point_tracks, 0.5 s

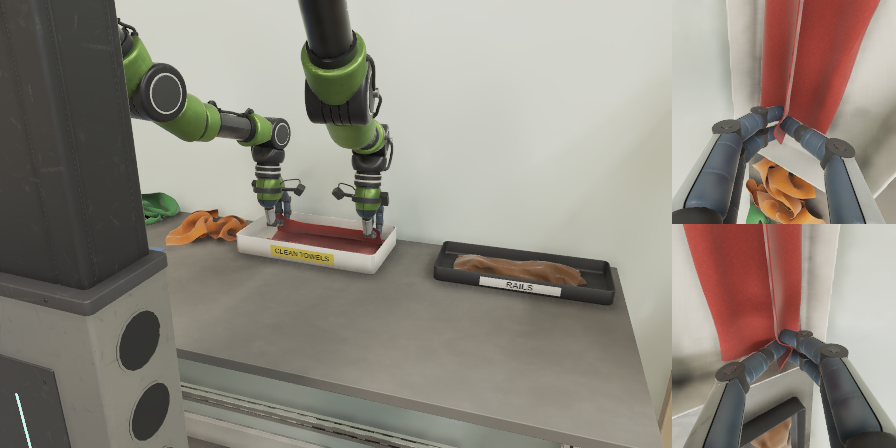R 89 17 1333, 14 65 75, 26 -75 61, 0, tips 0 -6 146, 12 4 147, -12 6 147. L -138 -8 1399, 15 65 74, -27 75 -61, 0, tips 0 4 143, 12 -7 145, -12 -5 145. Base. Camera 566, 0 -93 -37
0: (367.1, 195.4, 1.244)
1: (371.2, 233.2, 1.327)
2: (373.1, 226.8, 1.339)
3: (0.000, -0.006, 0.146)
4: (0.012, 0.004, 0.147)
5: (-0.012, 0.006, 0.147)
10: (268.6, 186.0, 1.310)
11: (278.5, 222.6, 1.393)
12: (281.2, 216.7, 1.405)
13: (0.000, 0.004, 0.143)
14: (0.012, -0.007, 0.145)
15: (-0.012, -0.005, 0.145)
base: (0.000, 0.000, 0.000)

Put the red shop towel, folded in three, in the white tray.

0: (366.0, 199.4, 1.236)
1: (369.9, 238.2, 1.317)
2: (371.8, 231.8, 1.330)
3: (0.000, 0.011, 0.137)
4: (0.012, -0.010, 0.140)
5: (-0.012, -0.008, 0.141)
10: (266.7, 189.7, 1.302)
11: (276.5, 227.2, 1.383)
12: (279.2, 221.3, 1.395)
13: (0.000, -0.005, 0.138)
14: (0.012, 0.001, 0.142)
15: (-0.012, 0.003, 0.142)
